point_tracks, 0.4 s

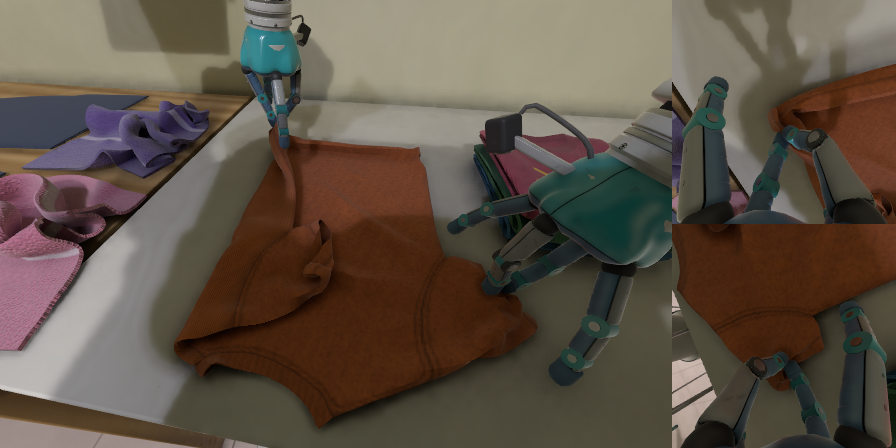R 154 56 239, -37 70 61, 90 13 41, 0, tips 0 -3 124, 75 0 122, 0 9 125, -76 0 122. L -103 -178 426, -11 67 73, 94 -17 30, 0, tips 0 7 124, 76 0 122, 0 -1 126, -75 0 121. Base. Head 9 46. Camera 242, 0 -70 -72
0: (638.4, 181.4, 0.165)
1: (490.7, 282.3, 0.235)
2: (504.3, 282.9, 0.243)
3: (0.000, -0.003, 0.124)
4: (0.075, 0.000, 0.122)
5: (0.000, 0.009, 0.125)
6: (-0.076, 0.000, 0.122)
10: (268.6, 30.3, 0.339)
11: (280.3, 117.4, 0.429)
12: (268.4, 118.0, 0.423)
13: (0.000, 0.007, 0.124)
14: (0.076, 0.000, 0.122)
15: (0.000, -0.001, 0.126)
16: (-0.075, 0.000, 0.121)
base: (0.000, 0.000, 0.000)
head: (0.151, 0.799)

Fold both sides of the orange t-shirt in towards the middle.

3: (0.000, 0.020, 0.106)
4: (0.076, 0.000, 0.122)
5: (0.000, -0.025, 0.096)
6: (-0.075, 0.000, 0.122)
10: (278.6, 31.3, 0.339)
11: (285.7, 117.4, 0.431)
12: (273.8, 117.2, 0.425)
13: (0.000, -0.018, 0.106)
14: (0.076, 0.000, 0.121)
15: (0.000, 0.035, 0.096)
16: (-0.075, 0.000, 0.122)
